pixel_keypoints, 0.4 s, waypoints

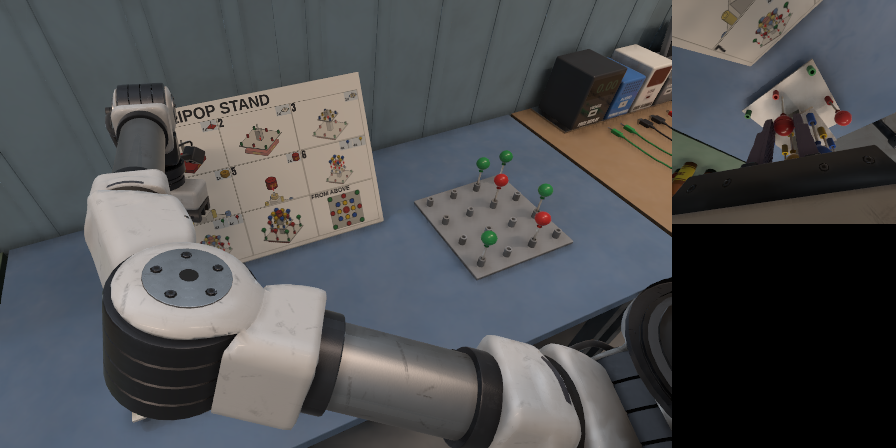R -245 48 649, -1 86 51, 100 4 -4, 26. Base. Camera 636, -2 -70 -72

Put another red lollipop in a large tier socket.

R316452501319554501345556501 B500500500
